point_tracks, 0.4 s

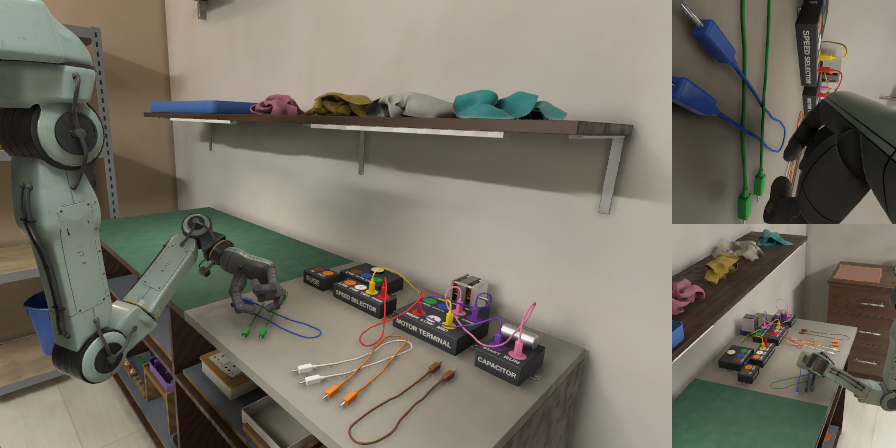R -170 202 925, 26 78 -57, 94 -6 35, 11, tips 22 35 129, 23 77 130, 8 53 90, -13 49 80. Base. Camera 468, 3 -97 -25
0: (252.9, 267.4, 0.993)
1: (253.8, 312.5, 0.919)
2: (267.1, 310.7, 0.930)
3: (0.022, 0.035, 0.129)
4: (0.023, 0.077, 0.130)
5: (0.008, 0.053, 0.090)
6: (-0.013, 0.049, 0.080)
base: (0.000, 0.000, 0.000)

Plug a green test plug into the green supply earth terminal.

0: (255.5, 282.1, 0.952)
1: (257.2, 330.6, 0.878)
2: (271.0, 328.4, 0.889)
4: (0.023, 0.078, 0.131)
6: (-0.013, 0.048, 0.079)
